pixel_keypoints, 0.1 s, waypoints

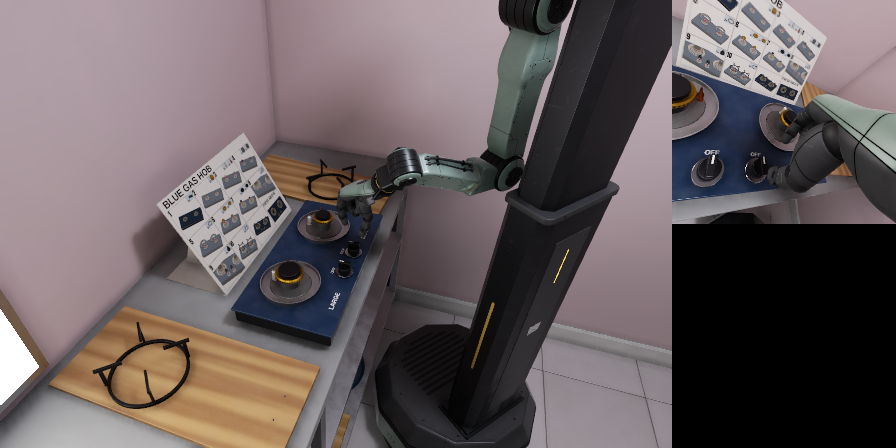R 47 4 1174, -3 79 62, -68 -47 56, 27, tips 19 24 149, 20 88 150, 8 52 89, -13 48 80. Base. Camera 865, 1 -80 -61

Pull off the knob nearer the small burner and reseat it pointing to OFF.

R520457502525520499511506504t500500500i500499500m500500500r500500500 B500500501
